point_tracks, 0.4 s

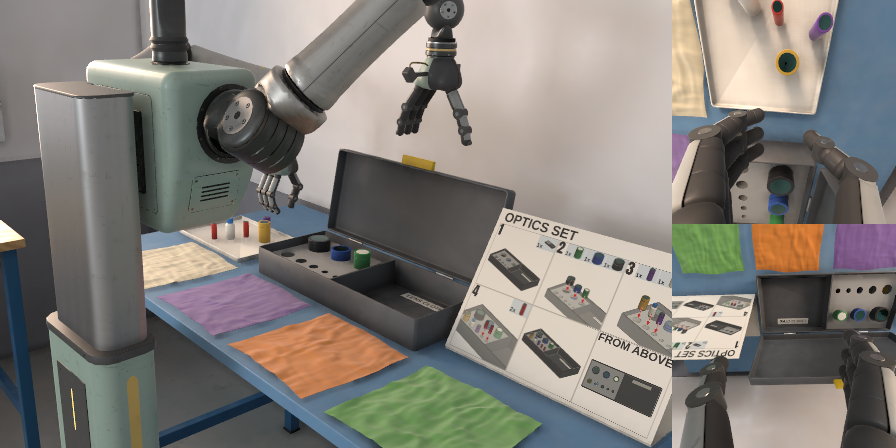R 199 -184 1389, -2 95 30, -69 -23 69, 126, tips 0 -75 145, 23 74 147, 0 74 147, -23 74 147. L -146 -53 1871, -2 96 30, 76 -18 63, 45, tips 0 31 145, 23 -30 146, 0 -31 146, -23 -30 147. Base. Camera 647, 2 -95 -30
0: (438.8, 69.7, 1.352)
1: (464.5, 136.3, 1.338)
2: (407.0, 125.9, 1.439)
3: (0.000, -0.075, 0.145)
4: (0.023, 0.074, 0.147)
5: (0.000, 0.074, 0.147)
6: (-0.023, 0.074, 0.147)
10: (280.8, 159.8, 1.836)
11: (290.3, 201.6, 1.892)
12: (270.9, 205.4, 1.851)
13: (0.000, 0.031, 0.145)
14: (0.023, -0.030, 0.146)
15: (0.000, -0.031, 0.146)
16: (-0.023, -0.030, 0.147)
base: (0.000, 0.000, 0.000)

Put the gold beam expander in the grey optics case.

0: (438.6, 69.7, 1.353)
1: (464.4, 136.3, 1.339)
2: (406.8, 125.9, 1.439)
10: (264.5, 158.6, 1.888)
11: (274.7, 199.2, 1.945)
12: (254.6, 203.0, 1.903)
13: (0.000, 0.034, 0.145)
14: (0.023, -0.032, 0.146)
15: (0.000, -0.032, 0.146)
16: (-0.023, -0.032, 0.147)
